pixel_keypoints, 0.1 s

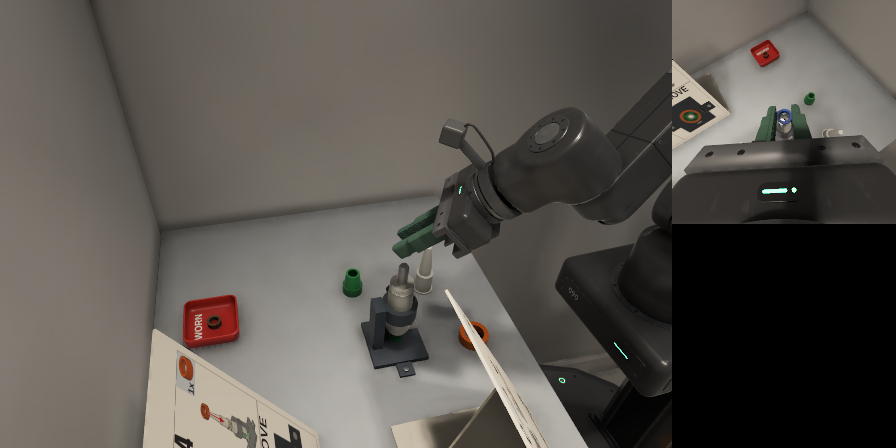R 92 22 661, -65 42 63, 30 -62 72, 21. Camera 652, 0 -76 -65

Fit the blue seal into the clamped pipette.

R644473505568544514570528491
